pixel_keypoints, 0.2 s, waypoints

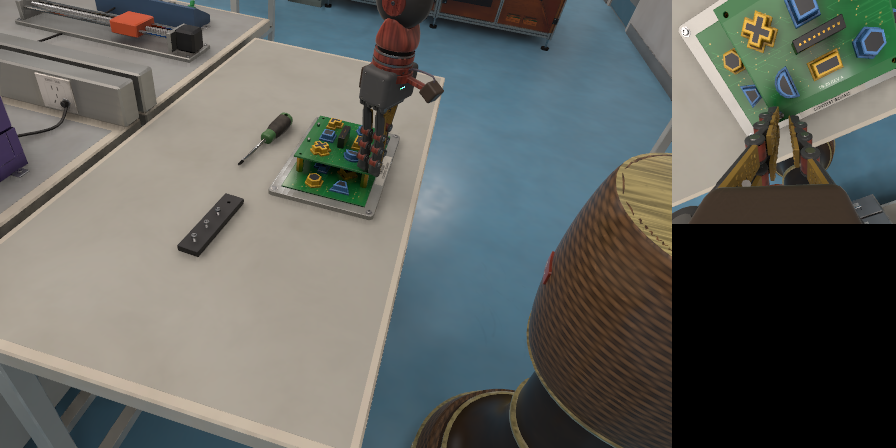R 69 -116 849, -11 75 65, 63 -45 63, 13. Camera 531, 11 -75 -65

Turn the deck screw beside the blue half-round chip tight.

R538314504521410502534399506
